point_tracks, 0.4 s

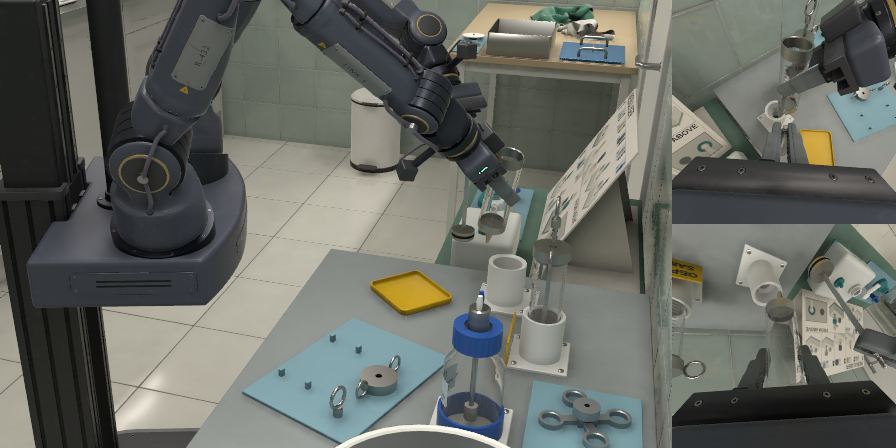R 256 -56 1286, 61 50 61, -27 -59 76, 43. L 215 -109 1361, 31 92 -26, -89 18 -42, 8. Base. Camera 1486, 1 -91 -41
0: (461.6, 142.7, 1.213)
1: (511.5, 198.3, 1.262)
2: (494.0, 175.3, 1.310)
10: (442.7, 90.4, 1.392)
11: (460.9, 156.7, 1.355)
12: (474.9, 154.2, 1.367)
base: (0.000, 0.000, 0.000)

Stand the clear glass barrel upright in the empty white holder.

0: (472.1, 154.7, 1.238)
1: (523.7, 203.3, 1.288)
2: (503.7, 191.0, 1.330)
10: (442.7, 90.1, 1.392)
11: (462.8, 156.1, 1.357)
12: (473.0, 154.3, 1.365)
